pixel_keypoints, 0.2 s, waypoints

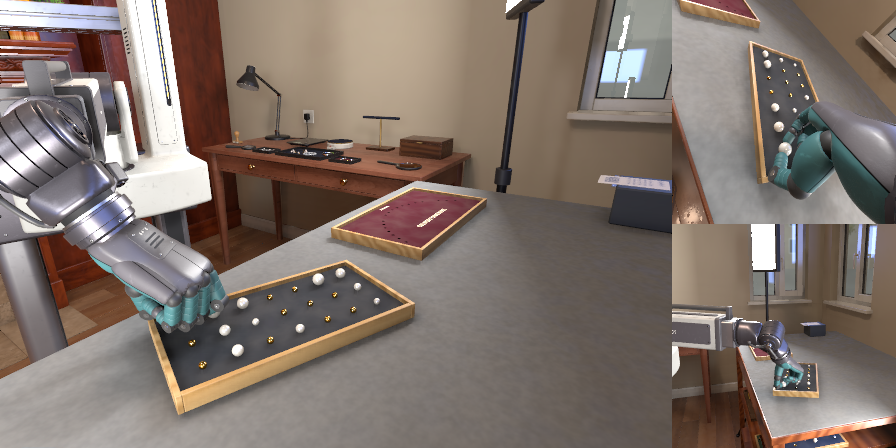R -177 116 465, -8 89 45, 99 10 -3, 0, tips 18 32 104, 19 61 105, 7 33 79, -8 30 71, -17 30 63. Camera 282, -2 -94 -34

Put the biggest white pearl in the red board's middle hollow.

R334493489336631490353634489t500501499i500497499m500500498r500500498l501501498
